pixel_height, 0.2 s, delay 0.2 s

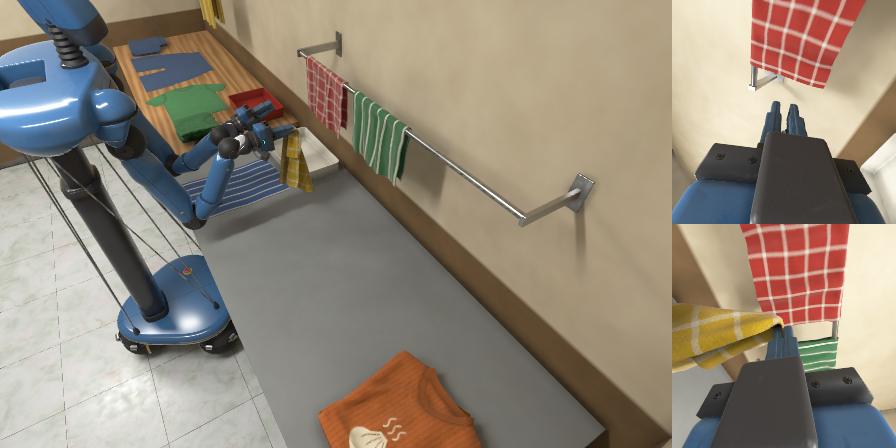R -173 723 1229, 87 -4 50, -3 -100 -2, 3. L -263 721 1396, 82 -31 47, 27 95 15, 12. Base. Camera 1133, -1 70 72, 100 1 0

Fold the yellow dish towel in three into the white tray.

R288128410500500500502 L269105412500500500500 B500500500
